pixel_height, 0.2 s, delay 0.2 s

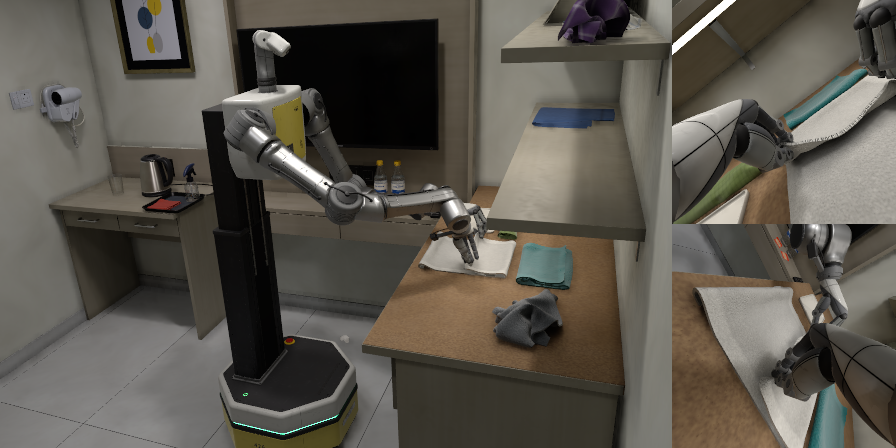R 382 849 1782, 34 94 -3, 8 0 100, 0, tips 18 47 132, 26 54 136, 7 48 134, -11 51 131. L 462 845 1977, 44 87 -24, -77 50 40, 0, tips 18 -49 133, 29 -58 136, 7 -57 135, -11 -51 132. Base. Camera 887, -2 36 93, 100 7 0

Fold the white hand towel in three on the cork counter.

R468258038500500500512t497485502i500514500m500522502r500521501 L478233042500500500512t497516500i496490500m499485500r499479502 B500500500
